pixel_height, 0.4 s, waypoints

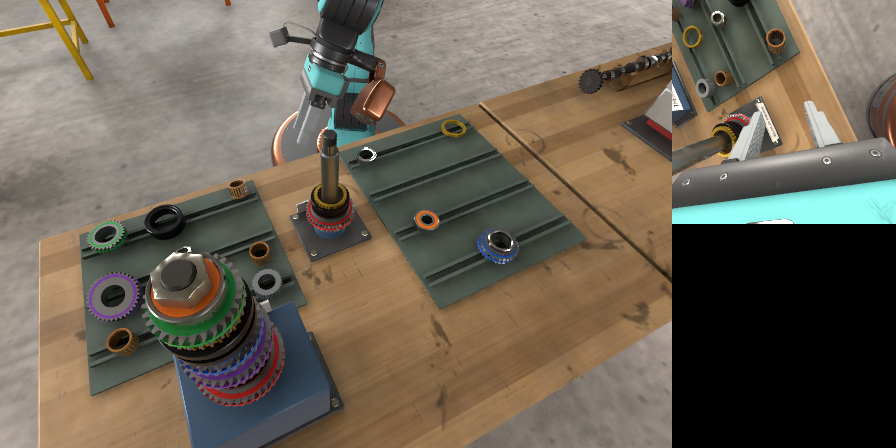R -55 439 515, -36 87 -32, -19 27 94, 50. Camera 559, 1 82 58, 100 -1 0

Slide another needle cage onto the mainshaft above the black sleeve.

R229158075479497488500
